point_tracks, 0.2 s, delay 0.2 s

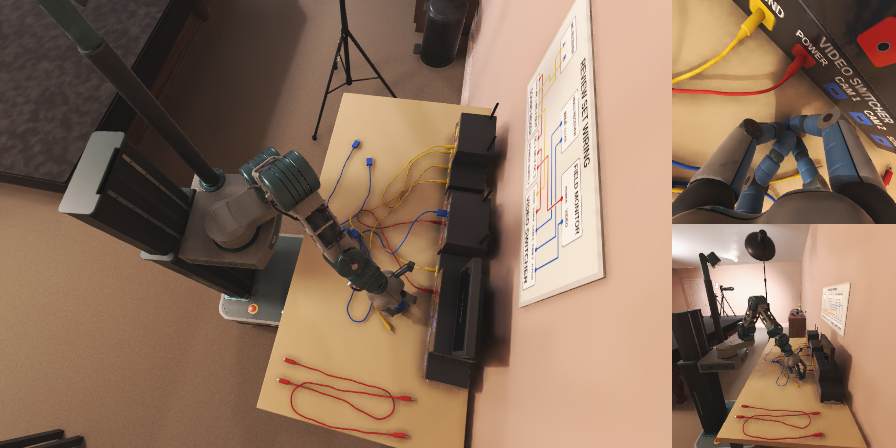R 188 229 1015, 49 44 75, -29 90 -34, 15, tips 0 -10 159, 24 0 157, 0 24 164, 7 0 143. Base. Camera 1064, -10 -37 -92
0: (382.5, 287.4, 0.925)
1: (399.1, 293.8, 1.021)
2: (396.5, 305.1, 1.009)
3: (0.000, -0.010, 0.159)
4: (0.024, 0.000, 0.157)
5: (0.000, 0.024, 0.164)
6: (0.007, 0.000, 0.143)
base: (0.000, 0.000, 0.000)

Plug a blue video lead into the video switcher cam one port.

0: (382.6, 287.9, 0.929)
1: (397.9, 296.2, 1.024)
2: (396.4, 302.7, 1.018)
3: (0.000, -0.008, 0.155)
4: (0.025, 0.000, 0.157)
5: (0.000, 0.019, 0.163)
6: (0.007, 0.000, 0.144)
